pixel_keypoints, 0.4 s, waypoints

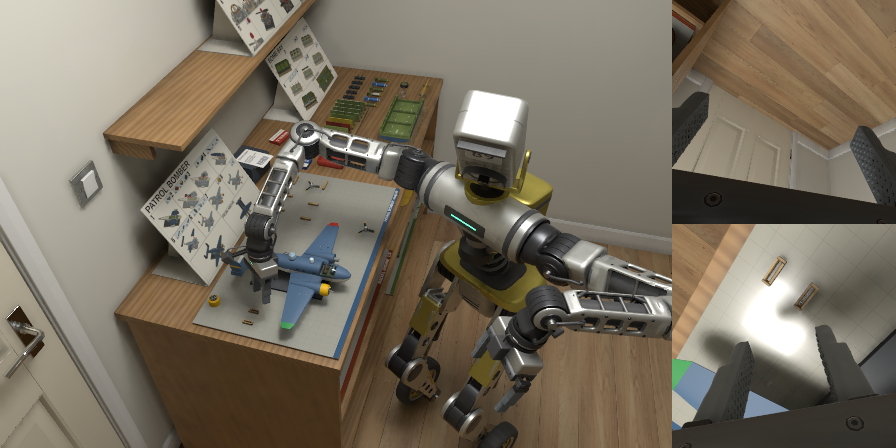R -199 185 1500, -4 85 53, -53 -47 71, 48. L 296 298 1082, -30 74 59, 18 66 -73, 110. Base. Camera 1228, -3 -74 -67

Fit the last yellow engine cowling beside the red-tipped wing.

R417566498399620506406592507 L682671500665774500639687500 B500500500
